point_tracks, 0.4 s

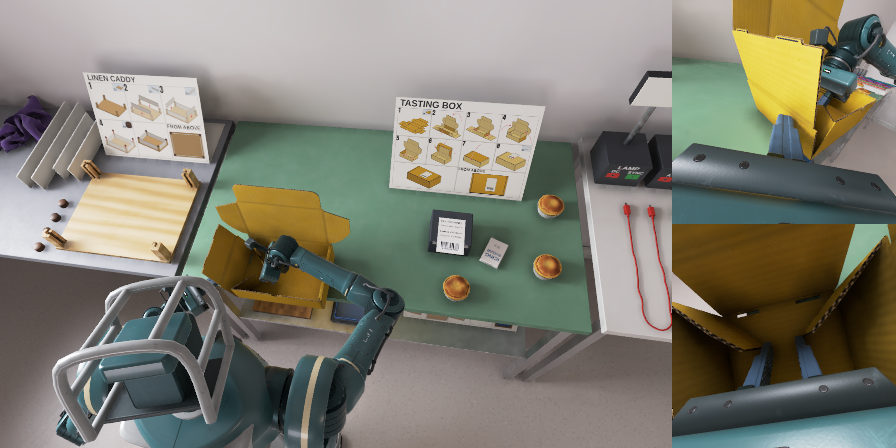R -216 147 1332, -38 38 84, 17 -86 47, 31. L -340 156 1290, 79 -52 32, 61 66 -44, 0. Base. Camera 1220, -9 -50 -86
0: (274.7, 259.0, 1.231)
1: (262.0, 279.1, 1.320)
2: (266.3, 263.6, 1.344)
10: (183.0, 299.5, 1.251)
11: (221.4, 278.3, 1.286)
12: (218.0, 273.5, 1.294)
base: (0.000, 0.000, 0.000)

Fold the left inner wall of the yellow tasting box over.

0: (285.9, 264.9, 1.255)
1: (264.4, 281.2, 1.334)
2: (268.7, 265.8, 1.358)
10: (183.1, 289.6, 1.225)
11: (222.4, 268.6, 1.256)
12: (219.0, 263.6, 1.266)
